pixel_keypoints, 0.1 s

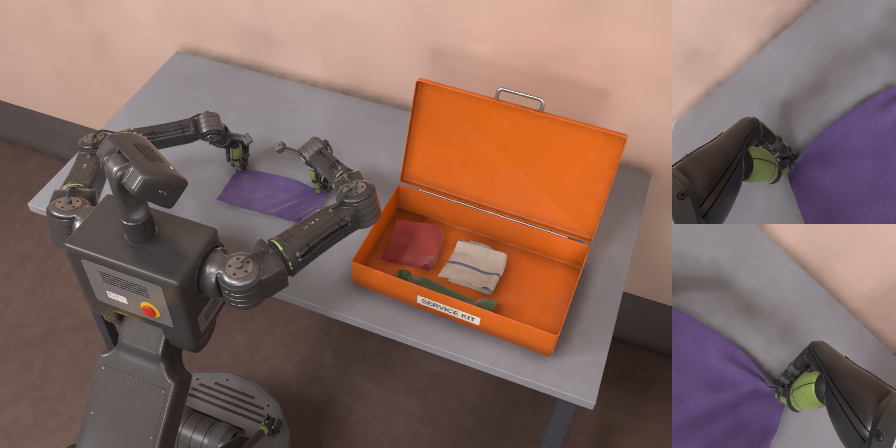R -48 -104 2174, -6 75 66, 33 -61 72, 0, tips 12 36 125, 18 51 125, 4 51 125, -13 48 122, -28 49 109. L -276 -168 2242, 2 76 64, -40 60 -69, 0, tips 16 -41 125, 25 -50 126, 5 -50 126, -12 -48 122, -27 -49 109. Base. Camera 1562, -2 -67 -74

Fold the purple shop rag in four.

R484391500481448499484438501t503495499i502513501m500513500r499521502l499519501 L401360500402416499408408501t499510499i497488500m499487500r499482500l499482501
